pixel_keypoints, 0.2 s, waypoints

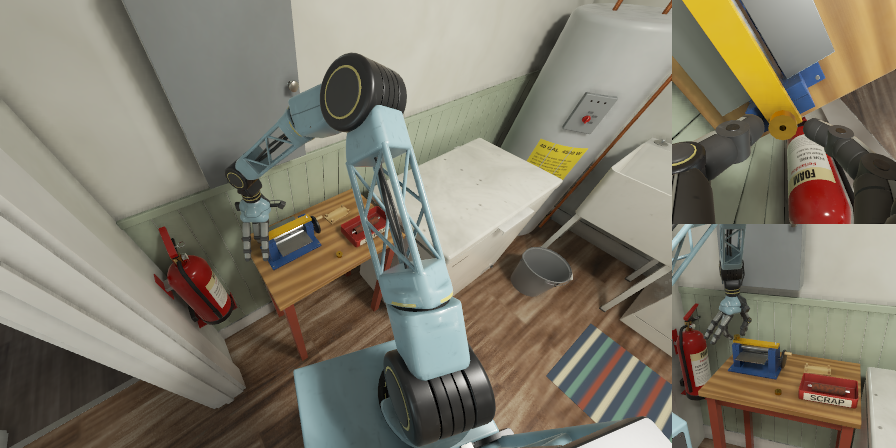R -272 30 987, 1 66 75, 1 75 -66, 37, tips 0 -31 176, 30 124 157, 0 29 178, -30 124 157. Camera 918, 0 -67 -75

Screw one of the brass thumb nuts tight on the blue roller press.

R420477501426501502429520498t500500500i500500501m500500500r500499501
